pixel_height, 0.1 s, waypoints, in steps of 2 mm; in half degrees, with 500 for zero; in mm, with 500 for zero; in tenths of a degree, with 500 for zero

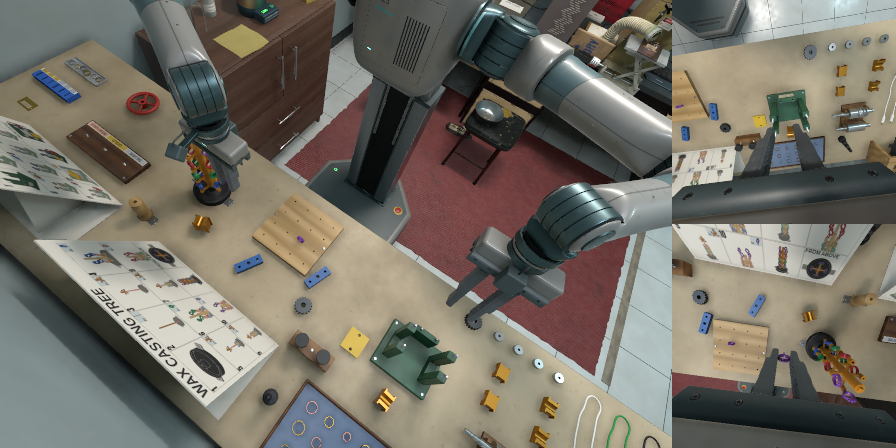R -164 640 429, 2 100 3, -81 0 58, 21. L 311 576 146, -15 97 -21, 81 0 -58, 35. Base. Camera 1696, 11 88 46, 99 -12 0

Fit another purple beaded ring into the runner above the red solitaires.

R187157542500500500479 L463305560500501501500 B501500500
